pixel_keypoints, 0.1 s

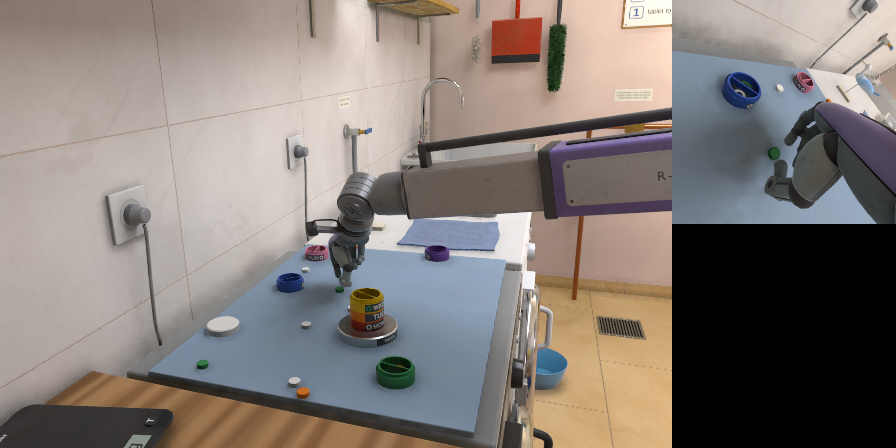R 12 118 1092, 5 96 28, -22 -26 94, 8, tips 18 28 104, 18 67 105, 6 36 87, -9 32 79, -18 32 71. Base. Camera 1307, -4 -96 -28

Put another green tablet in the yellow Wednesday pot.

R501503508506590510503585505t500500500i500500500m499500500r499499500l500500500 B500500500
